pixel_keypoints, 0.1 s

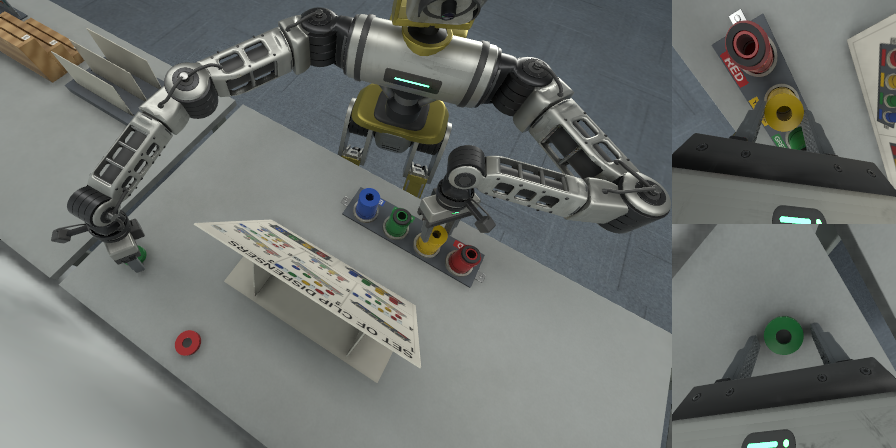R -491 72 743, -22 50 84, -54 -78 32, 72. L 235 21 717, 2 58 81, -95 26 -17, 51. Base. Camera 744, 4 -41 -91

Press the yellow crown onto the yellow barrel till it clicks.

R278507500301557508293530492 L614463500582520500615505502 B500500500
